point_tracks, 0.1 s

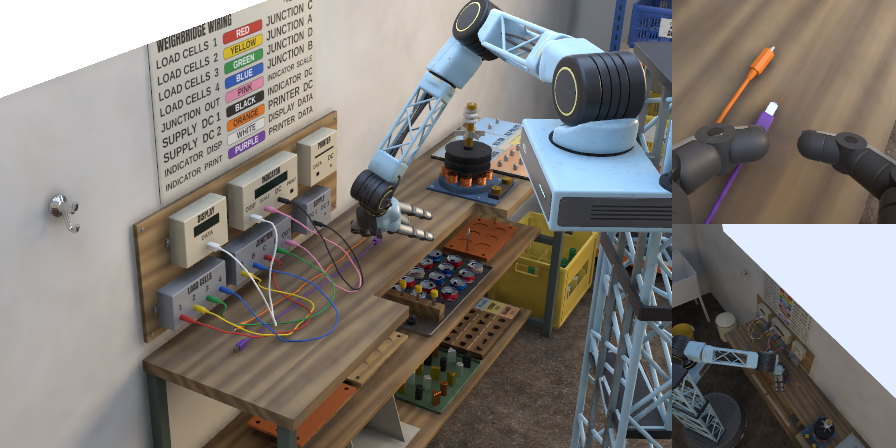R 127 21 2619, 14 37 92, 99 -8 -12, 19, tips 0 -23 158, 30 125 157, 0 20 160, -30 125 157. Base. Camera 2041, 1 -89 -45
0: (377.9, 214.2, 2.509)
1: (374.9, 231.5, 2.621)
2: (389.6, 230.4, 2.617)
3: (0.000, -0.023, 0.158)
4: (0.030, 0.125, 0.157)
5: (0.000, 0.020, 0.160)
6: (-0.030, 0.125, 0.157)
base: (0.000, 0.000, 0.000)

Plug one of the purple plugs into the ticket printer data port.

0: (376.8, 216.2, 2.515)
1: (373.8, 233.3, 2.628)
2: (388.5, 232.2, 2.623)
3: (0.000, -0.022, 0.158)
